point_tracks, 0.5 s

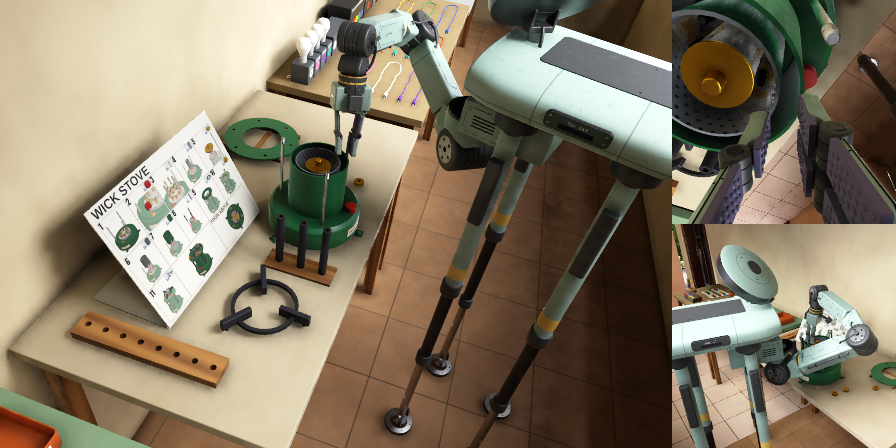R 22 -184 1275, -9 87 48, 97 -3 24, 19. Base. Camera 959, 10 -73 -67
0: (349.6, 95.5, 1.217)
1: (336.3, 145.4, 1.270)
2: (352.4, 145.4, 1.279)
base: (0.000, 0.000, 0.000)

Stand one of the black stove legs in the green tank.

0: (321.2, 101.6, 1.170)
1: (312.5, 154.5, 1.223)
2: (329.3, 147.8, 1.253)
